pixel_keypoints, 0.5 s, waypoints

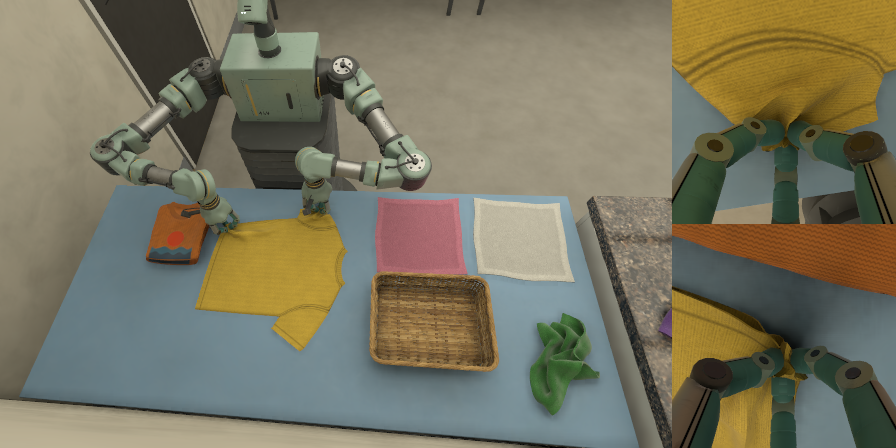R -362 10 1193, 7 49 87, 33 -83 45, 2, tips 0 -7 146, 7 7 147, -9 5 144. L -53 -53 1204, 7 50 86, -97 22 -5, 3, tips 0 12 146, 9 -3 146, -7 -2 146. Base. Camera 1835, -7 -49 -87

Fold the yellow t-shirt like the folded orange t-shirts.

R383464511392504504400483517t500530478i464476463m531483472 L483434511478468509496463511t500469478i463519464m538520462 B500500500
